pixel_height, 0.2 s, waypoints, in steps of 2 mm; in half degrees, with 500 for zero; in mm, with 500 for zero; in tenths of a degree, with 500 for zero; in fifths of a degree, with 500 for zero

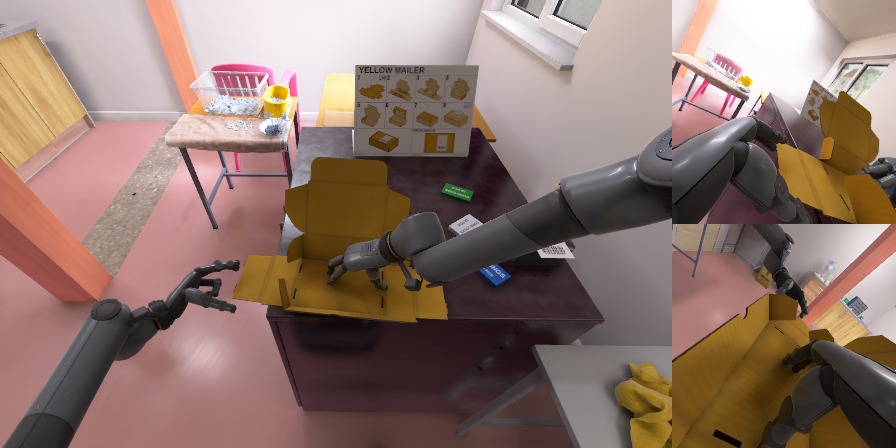R 49 602 395, -4 100 7, -98 -5 20, 96, tips 16 -17 119, 29 107 123, 6 107 125, -13 40 67. L -243 597 380, 94 29 16, 15 8 -99, 94, tips 16 9 123, 29 -102 125, 6 -102 124, -13 -40 67. Base. Head 0 46. Camera 1477, 0 72 70, 100 0 0

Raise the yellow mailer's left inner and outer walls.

R356282433499501497500t499500500i500500500m500495501r500500500 L230294427505501504500t500500500i500500500r500500500 B500500500
